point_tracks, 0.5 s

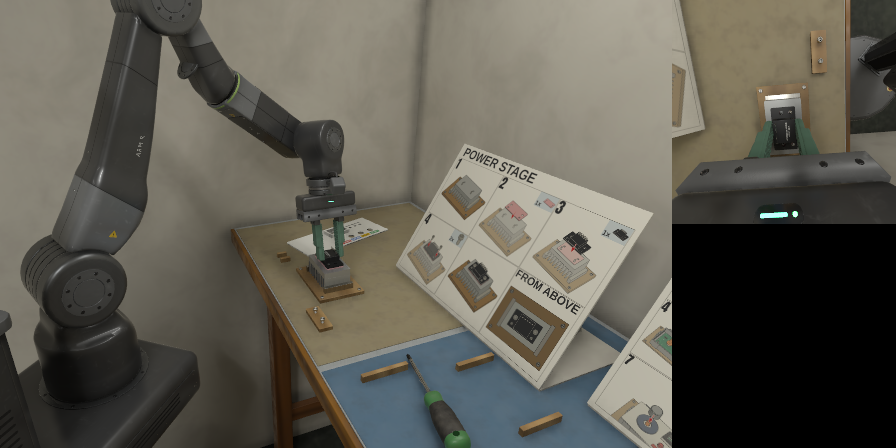R -12 57 986, 8 98 21, -92 15 -37, 31. Camera 518, 1 -92 -40
0: (324.0, 192.4, 0.961)
1: (340.4, 248.9, 0.995)
2: (317.3, 253.3, 0.977)

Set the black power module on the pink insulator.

0: (324.0, 193.3, 0.963)
1: (343.2, 249.2, 0.999)
2: (314.2, 254.7, 0.975)
